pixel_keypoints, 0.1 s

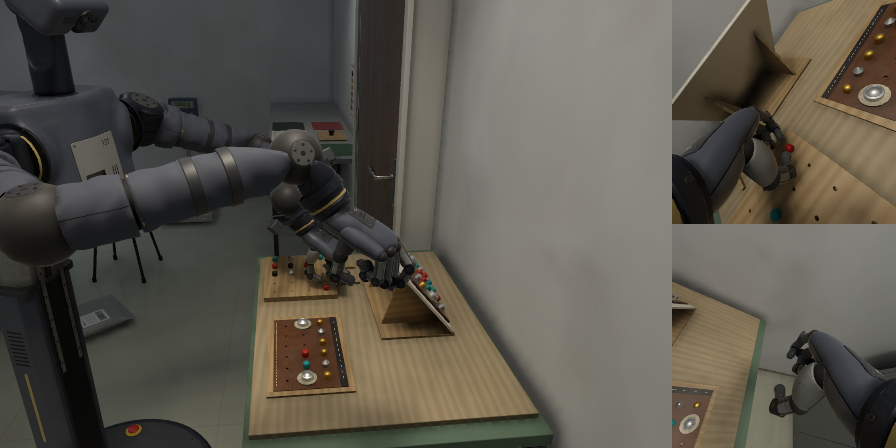R 50 95 733, -1 92 39, 98 9 -18, 28, tips 16 17 107, 16 77 108, 6 43 74, -10 40 66, -21 39 59. L -21 143 1185, -1 92 39, -94 -14 32, 10, tips 18 -29 106, 17 -65 107, 6 -43 74, -10 -40 66, -22 -39 60. Base. Camera 625, 1 -92 -39

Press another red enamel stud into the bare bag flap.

R536482500515593501550599499t500500499i500500500m500500500r500500500l500500499 L490526502485593501495596503t500496500i500504500m500500500r500500499l500500500 B500500500
